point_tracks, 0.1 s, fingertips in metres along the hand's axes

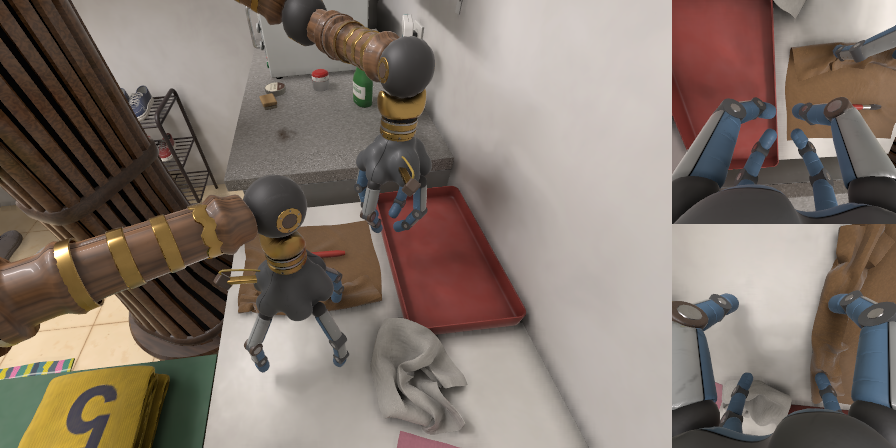R -63 193 584, 6 77 64, 68 -50 54, 165, tips 0 -92 179, 91 0 179, 0 92 179, -92 0 179. L 103 -13 638, 0 77 64, -64 49 -59, 40, tips 0 30 179, 30 0 179, 0 -30 178, -29 0 179. Base. Camera 1419, -5 -68 -74
0: (292.4, 284.9, 0.507)
1: (262.1, 362.0, 0.534)
2: (334.9, 294.9, 0.634)
3 thumb: (0.000, -0.092, 0.179)
4 index: (0.091, 0.000, 0.179)
5 middle: (0.000, 0.092, 0.179)
6 ring: (-0.092, 0.000, 0.179)
10: (392.0, 164.8, 0.562)
11: (376.8, 223.8, 0.621)
12: (392.9, 209.9, 0.656)
13 thumb: (0.000, 0.030, 0.179)
14 index: (0.030, 0.000, 0.179)
15 middle: (0.000, -0.030, 0.178)
16 ring: (-0.029, 0.000, 0.179)
base: (0.000, 0.000, 0.000)

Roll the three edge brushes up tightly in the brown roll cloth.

0: (291.9, 284.9, 0.510)
1: (262.1, 362.2, 0.536)
2: (334.8, 295.3, 0.635)
3 thumb: (0.000, -0.093, 0.179)
4 index: (0.090, 0.001, 0.179)
10: (392.0, 164.7, 0.562)
11: (376.8, 223.8, 0.621)
12: (393.0, 209.9, 0.656)
15 middle: (0.000, -0.030, 0.179)
